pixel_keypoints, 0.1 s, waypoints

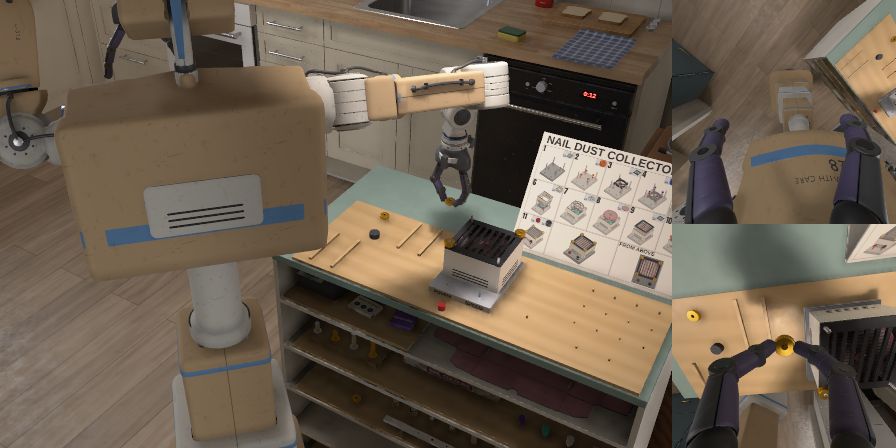R 277 -61 1846, 2 83 56, 74 37 -57, 18, tips 0 -17 145, 0 18 146. L -381 -312 1517, 2 83 56, 98 -14 17, 126, tips 0 75 146, 0 -74 147. Base. Camera 1148, -2 -83 -56

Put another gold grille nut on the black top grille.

R638393479630458475639460484t500508497i500488496 L301178500 B501501500
